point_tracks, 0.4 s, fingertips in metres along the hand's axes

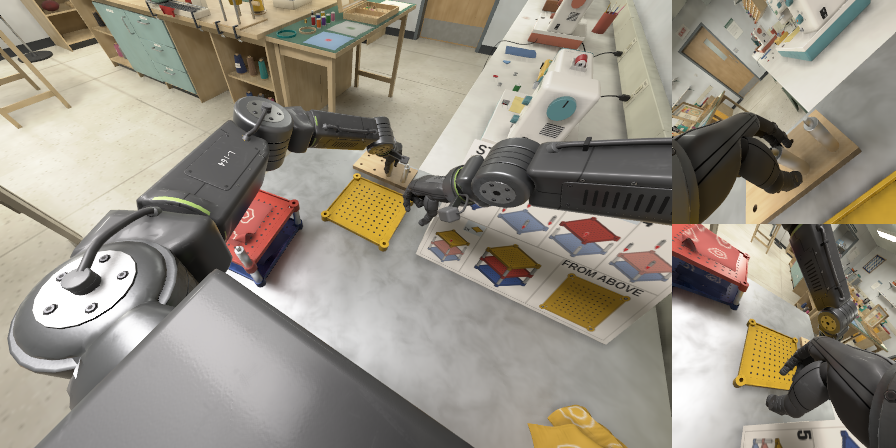R 167 -21 498, 0 61 79, -50 -68 53, 18, tips 13 18 104, 13 61 105, 5 37 62, -8 34 55, -19 34 49. L 175 -186 759, 5 52 85, -56 72 -41, 32, tips 13 -17 105, 20 -62 105, 6 -62 105, -8 -34 55, -18 -32 50. Base. Head 32 54. Camera 560, 0 -58 -81
0: (432.8, 168.1, 0.403)
1: (420.4, 219.4, 0.488)
2: (408.1, 207.4, 0.508)
3 thumb: (0.013, 0.018, 0.104)
4 index: (0.013, 0.061, 0.105)
5 middle: (0.005, 0.037, 0.062)
6 ring: (-0.008, 0.034, 0.055)
7 little: (-0.019, 0.034, 0.049)
10: (396.0, 133.7, 0.656)
11: (385.7, 170.2, 0.748)
12: (393.2, 160.2, 0.769)
13 thumb: (0.013, -0.017, 0.105)
14 index: (0.020, -0.062, 0.105)
15 middle: (0.006, -0.062, 0.105)
16 ring: (-0.008, -0.034, 0.055)
17 little: (-0.018, -0.032, 0.050)
base: (0.000, 0.000, 0.000)
head: (0.559, 0.944)

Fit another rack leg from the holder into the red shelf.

0: (432.7, 168.1, 0.403)
1: (420.4, 219.3, 0.488)
2: (408.1, 207.4, 0.508)
3 thumb: (0.013, 0.017, 0.104)
4 index: (0.012, 0.061, 0.105)
7 little: (-0.018, 0.034, 0.049)
10: (395.7, 134.0, 0.656)
11: (385.5, 170.6, 0.747)
12: (393.0, 160.5, 0.769)
